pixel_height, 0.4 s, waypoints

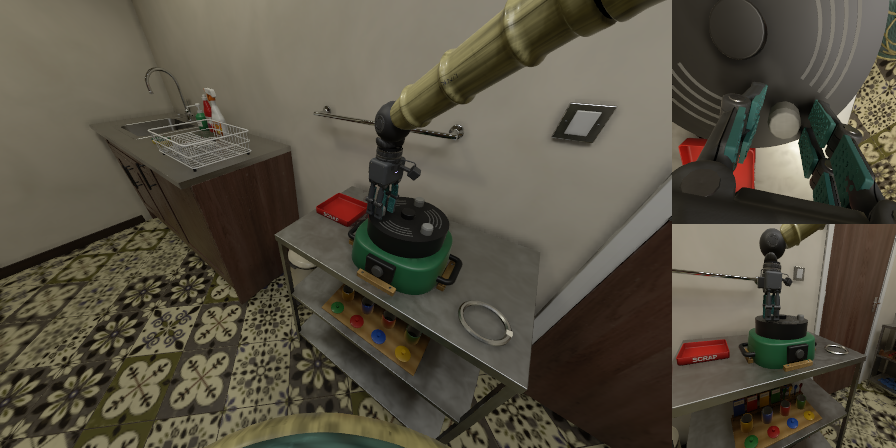R 131 351 549, 0 100 0, -77 0 -64, 44. Camera 529, 0 60 80, 100 0 0

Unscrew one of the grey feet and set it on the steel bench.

R380206179500500500460
